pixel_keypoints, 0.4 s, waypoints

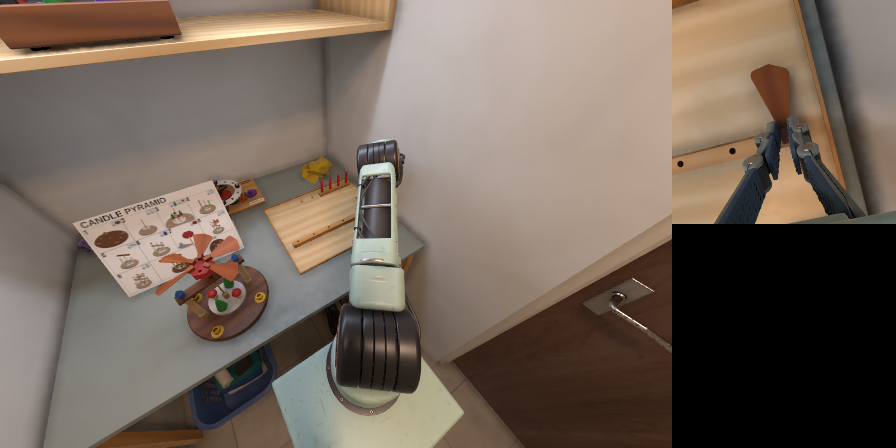R 157 -102 1070, -13 48 87, 85 -40 35, 11. Base. Camera 788, 0 -67 -74

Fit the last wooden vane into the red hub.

R539440491530466494533463490 B500500500
